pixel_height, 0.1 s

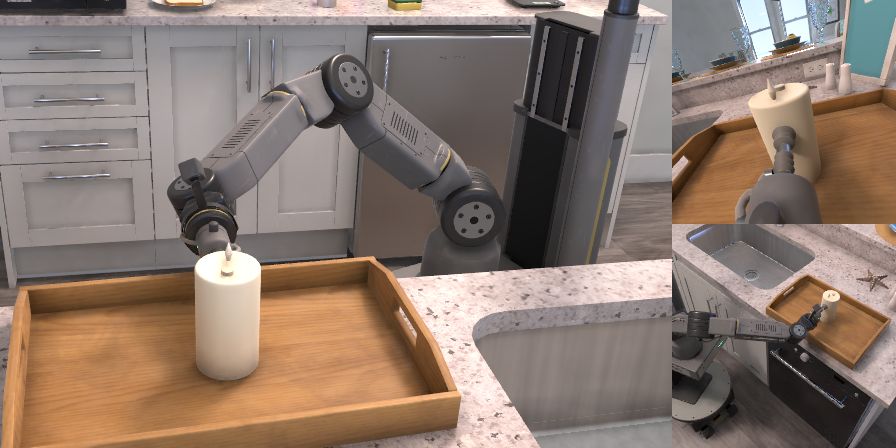R -102 498 838, 27 0 -96, -96 0 -27, 0. Base. Camera 605, 2 45 89, 100 -5 0

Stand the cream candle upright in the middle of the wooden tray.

R223278104500500500500 B500500500
